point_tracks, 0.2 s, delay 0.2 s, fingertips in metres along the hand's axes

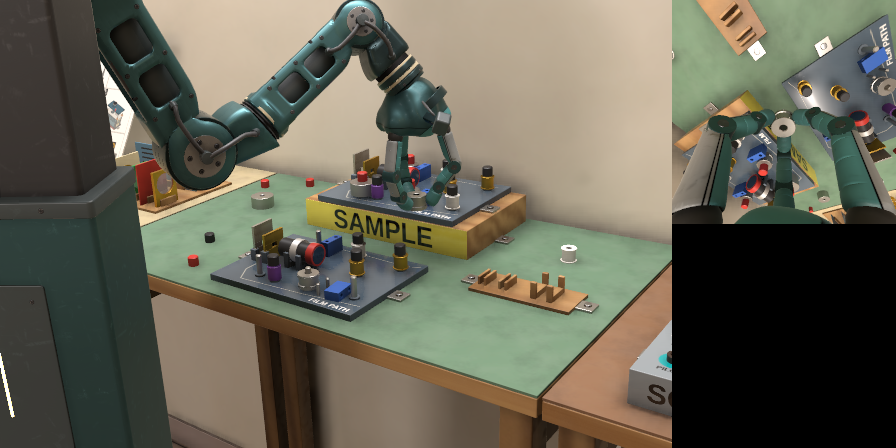R 110 -39 1169, 6 94 34, -98 -1 21, 25, tips 0 -21 152, 18 10 152, -18 10 153. Base. Camera 480, -6 -94 -35
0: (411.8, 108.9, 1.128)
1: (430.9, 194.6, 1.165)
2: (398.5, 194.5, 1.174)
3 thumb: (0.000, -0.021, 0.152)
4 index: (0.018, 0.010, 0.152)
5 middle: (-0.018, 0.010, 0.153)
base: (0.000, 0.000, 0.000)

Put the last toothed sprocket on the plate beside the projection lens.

0: (351.0, 113.9, 1.155)
1: (366.0, 196.7, 1.196)
2: (344.9, 198.5, 1.194)
3 thumb: (0.000, -0.013, 0.149)
4 index: (0.006, 0.004, 0.147)
5 middle: (-0.006, 0.004, 0.147)
base: (0.000, 0.000, -0.001)
